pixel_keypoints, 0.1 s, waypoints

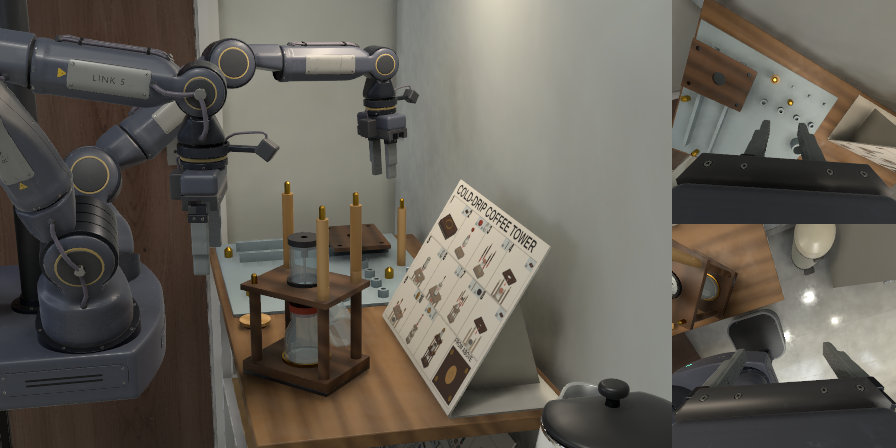R -175 38 1352, 1 96 29, -1 29 -96, 110. L 100 -111 2059, 7 96 27, 56 18 -81, 39. Base. Camera 712, -1 -96 -28

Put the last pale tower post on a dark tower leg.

R368412500 L549354517565438523549429523 B500499500
